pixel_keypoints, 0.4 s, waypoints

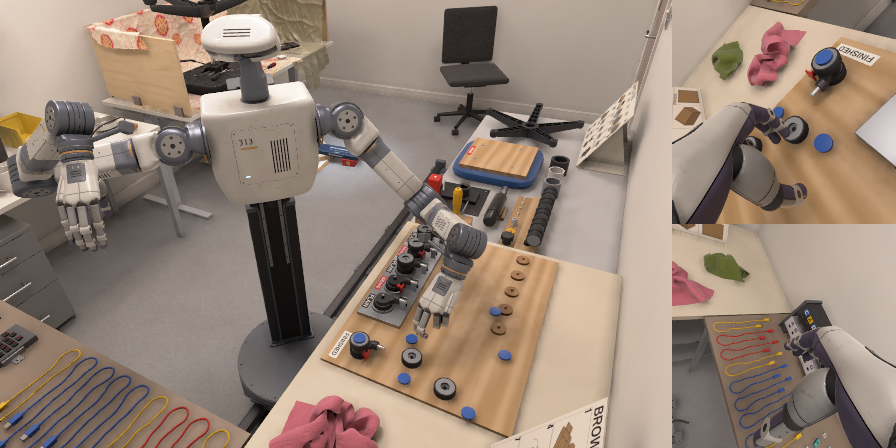R -474 6 972, 5 81 58, 25 55 -80, 96, tips 15 -12 123, 21 106 124, 4 106 125, -13 107 122, -28 104 102. L 229 240 1155, 6 81 58, 67 -46 58, 59, tips 15 -10 124, 24 -84 125, 6 -84 125, -10 -40 66, -21 -39 59. Base. Camera 959, -5 -81 -58

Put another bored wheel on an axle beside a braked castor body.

R247426500272480500264528500 L613671402618706413599746403t500500500i500500500m500500500l500500500 B500500500
